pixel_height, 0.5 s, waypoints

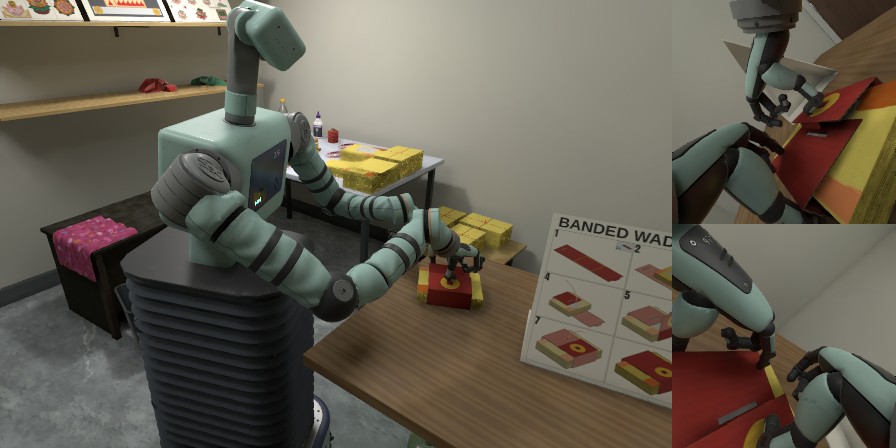R 317 552 886, 16 99 5, 94 -17 29, 28, tips 13 11 90, 13 67 91, 5 36 62. L 299 571 950, 31 93 -22, -76 38 53, 48, tips 13 2 104, 13 -80 105, 5 -37 62. Base. Camera 602, 0 42 91, 100 -1 0

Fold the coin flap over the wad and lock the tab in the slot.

R464277046500500500501t500500500i500500500m500500501 L449268032500501499499t500500500i500500499m500500500 B500500500
